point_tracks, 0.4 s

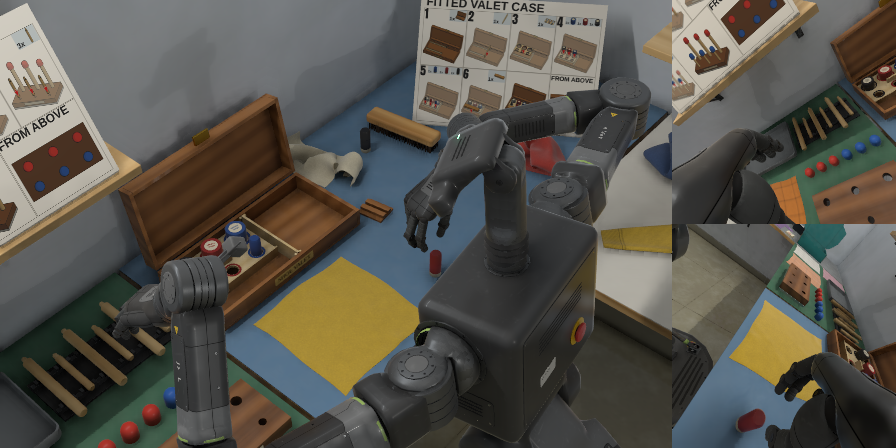R 187 27 1974, 4 72 69, -78 45 -42, 35, tips 15 22 124, 24 72 126, 6 72 126, -10 40 66, -22 39 59. L -249 170 1486, 5 72 69, 81 37 -45, 96, tips 15 12 123, 21 -106 124, 4 -106 125, -13 -107 122, -28 -104 102. Base. Camera 1496, -5 -72 -69
0: (431.2, 191.5, 1.891)
1: (440.2, 230.3, 1.986)
2: (419.4, 243.2, 1.963)
3: (0.015, 0.022, 0.124)
4: (0.024, 0.072, 0.126)
5: (0.006, 0.072, 0.126)
6: (-0.010, 0.040, 0.066)
7: (-0.022, 0.039, 0.059)
10: (152.6, 282.9, 1.403)
11: (196.1, 354.8, 1.460)
12: (138.4, 321.5, 1.512)
13: (0.015, 0.012, 0.123)
14: (0.021, -0.106, 0.124)
15: (0.004, -0.106, 0.125)
16: (-0.013, -0.107, 0.122)
17: (-0.028, -0.104, 0.102)
base: (0.000, 0.000, 0.000)

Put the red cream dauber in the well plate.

0: (437.0, 208.3, 1.918)
1: (445.5, 245.6, 2.013)
2: (425.3, 258.8, 1.989)
6: (-0.010, 0.041, 0.065)
7: (-0.021, 0.040, 0.059)
10: (152.5, 282.8, 1.404)
11: (196.0, 354.8, 1.461)
12: (138.3, 321.5, 1.513)
